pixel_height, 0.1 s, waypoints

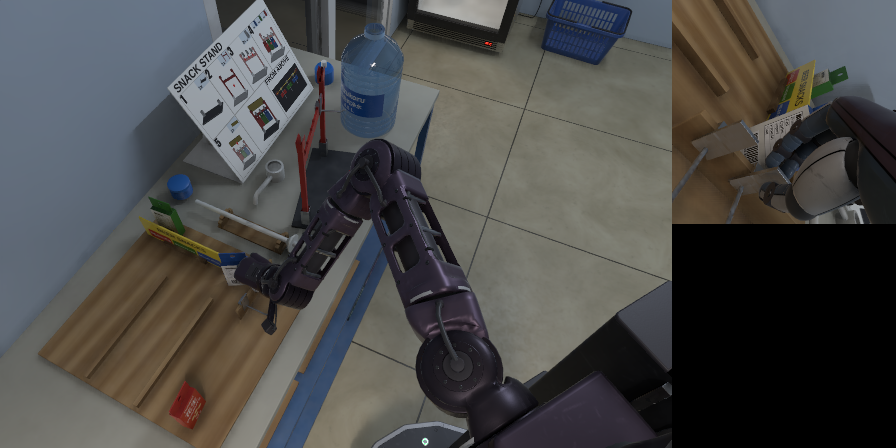R -169 887 469, -1 93 36, -88 -18 43, 10, tips 13 28 104, 20 50 105, 5 51 105, -9 34 55, -18 33 50. Base. Camera 962, 0 82 57, 100 0 0

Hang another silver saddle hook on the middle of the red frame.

R254280075500500500490t500504500i500493500m500494500r500500499l500500500 B501500500
